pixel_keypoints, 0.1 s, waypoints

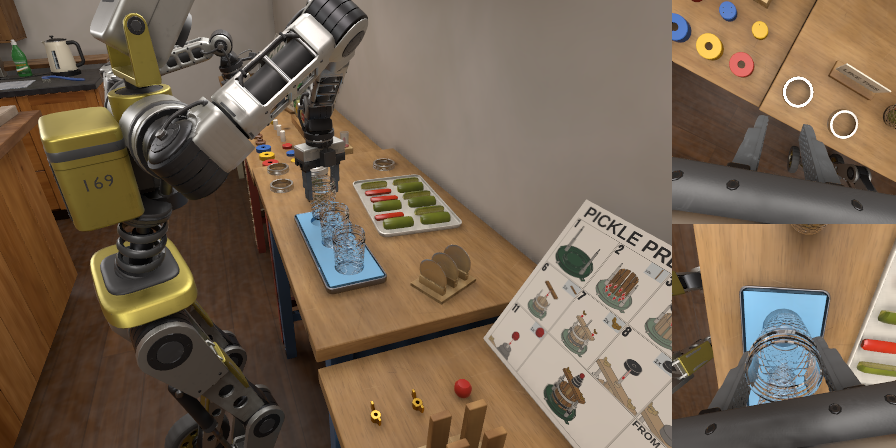R -34 -81 1046, 3 87 50, 84 -30 46, 62. L -261 -347 1318, 27 74 61, 55 40 -74, 36. Base. Camera 1413, -3 -86 -50

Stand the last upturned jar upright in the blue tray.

R482385503472460506497448501 L398275500418333500411328500 B500500500
